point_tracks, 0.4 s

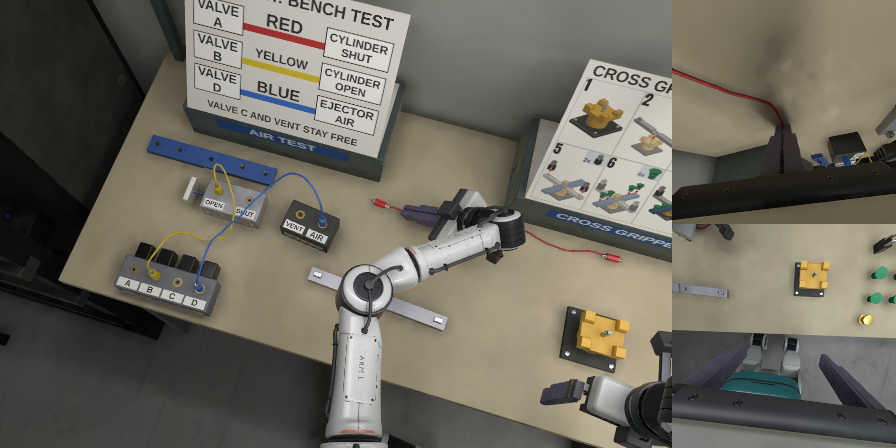R 388 290 860, -1 34 94, 92 37 -13, 128. L 159 -25 1237, -59 -14 80, -57 77 -28, 2. Base. Camera 2024, 1 -34 -94
0: (630.3, 412.3, 0.748)
1: (543.8, 394.5, 0.870)
2: (639.3, 434.6, 0.851)
10: (449.0, 218.9, 1.141)
11: (405.2, 215.6, 1.234)
12: (410.6, 207.8, 1.240)
base: (0.000, 0.000, 0.000)

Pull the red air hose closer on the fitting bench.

10: (449.0, 218.9, 1.141)
11: (401.1, 221.7, 1.229)
12: (414.7, 201.9, 1.245)
